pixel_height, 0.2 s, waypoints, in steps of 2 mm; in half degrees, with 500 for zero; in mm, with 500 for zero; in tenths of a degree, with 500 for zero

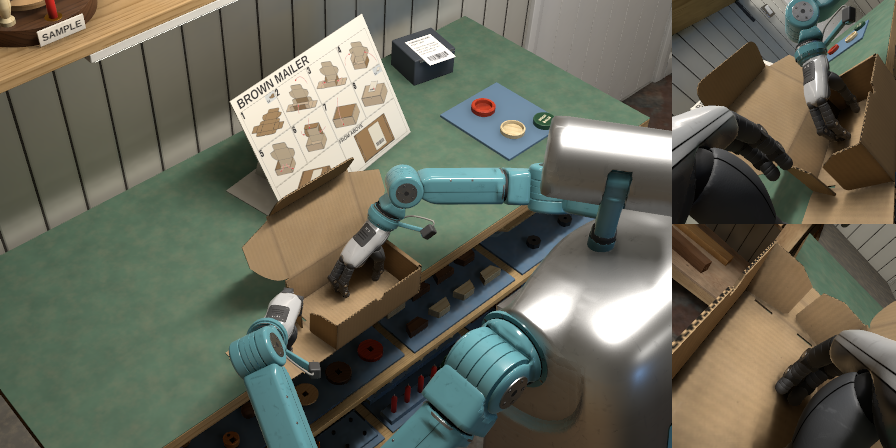R 37 1400 1286, -1 100 1, -85 -1 -53, 57, tips 15 10 124, 21 82 125, 4 82 125. L -87 1295 1079, 5 93 37, -15 37 -92, 57, tips 15 -11 124, 21 -82 125, 4 -83 125. Base. Camera 2197, 0 69 72, 100 1 0

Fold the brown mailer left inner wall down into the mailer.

R361287390501500496499t501503501i499499500m500504502 L288339444508485500501t500500500i500500500m500500500 B500500500
